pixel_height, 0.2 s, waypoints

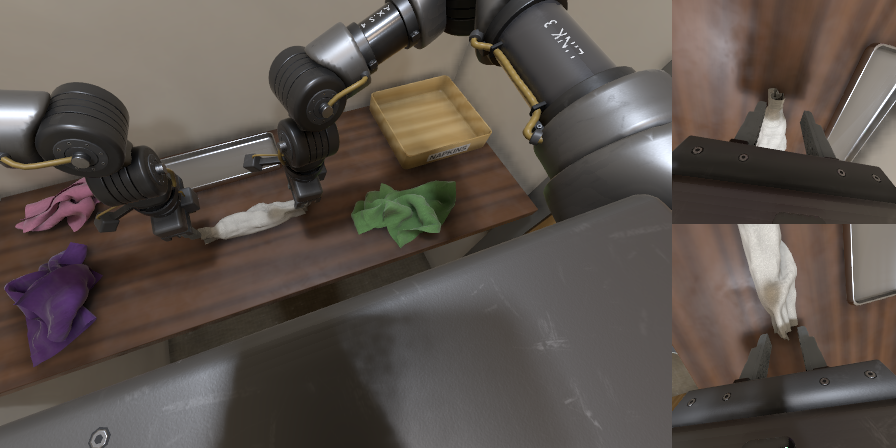R -86 534 348, -21 97 15, -32 -21 92, 37. L -295 533 280, -6 98 18, -32 -18 93, 47. Base. Camera 619, 0 89 46, 100 0 0

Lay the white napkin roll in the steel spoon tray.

R296199080512500504500 L193221081494500498500
